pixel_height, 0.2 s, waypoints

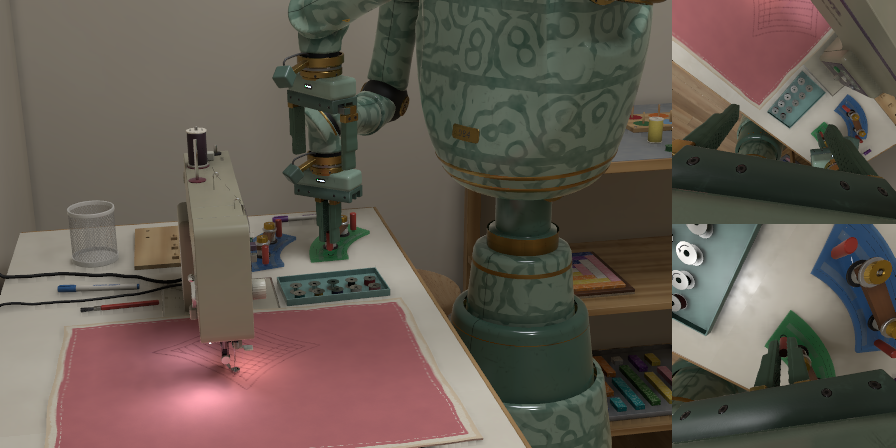R -25 652 1818, 0 100 1, -87 0 50, 10. L -28 444 1605, 0 100 0, -63 0 78, 110. Base. Camera 696, -1 33 94, 100 2 0

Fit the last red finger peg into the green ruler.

R329239035500500500490 L322152252 B500500500
